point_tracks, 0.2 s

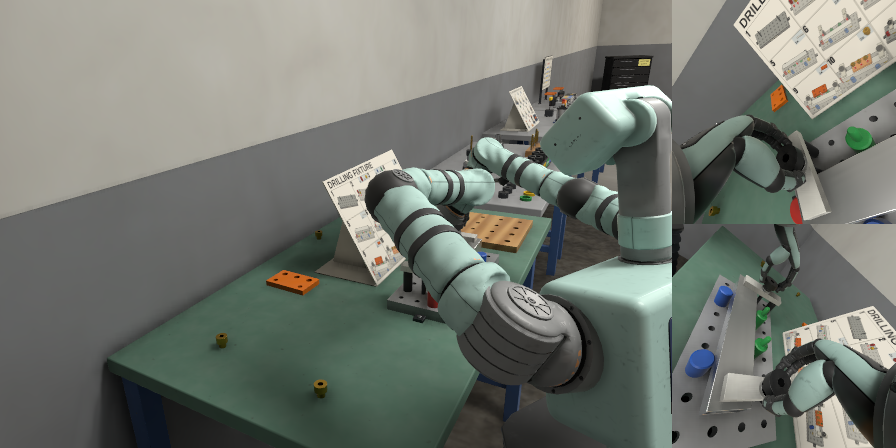R 326 0 1320, 4 94 35, -91 18 -37, 33, tips 12 16 104, 20 62 105, 5 62 105. L 205 77 1128, 4 94 35, 96 6 -28, 33, tips 13 -16 105, 20 -62 105, 6 -62 105. Base. Camera 589, -4 -94 -34
0: (457.4, 180.3, 1.279)
1: (463.5, 221.5, 1.330)
2: (447.3, 224.9, 1.310)
3: (0.012, 0.016, 0.104)
4: (0.020, 0.062, 0.105)
5: (0.005, 0.062, 0.105)
10: (424.9, 207.0, 1.086)
11: (435.4, 257.1, 1.121)
12: (412.3, 255.3, 1.135)
13: (0.013, -0.016, 0.105)
14: (0.020, -0.062, 0.105)
15: (0.006, -0.062, 0.105)
base: (0.000, 0.000, 0.000)

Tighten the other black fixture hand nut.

0: (457.5, 180.2, 1.279)
1: (462.8, 221.7, 1.327)
2: (448.2, 224.4, 1.312)
3: (0.013, 0.025, 0.103)
4: (0.019, 0.059, 0.105)
5: (0.005, 0.059, 0.104)
10: (424.8, 206.8, 1.086)
11: (433.7, 257.0, 1.121)
12: (413.8, 255.0, 1.136)
13: (0.013, -0.025, 0.104)
14: (0.019, -0.059, 0.105)
15: (0.005, -0.059, 0.104)
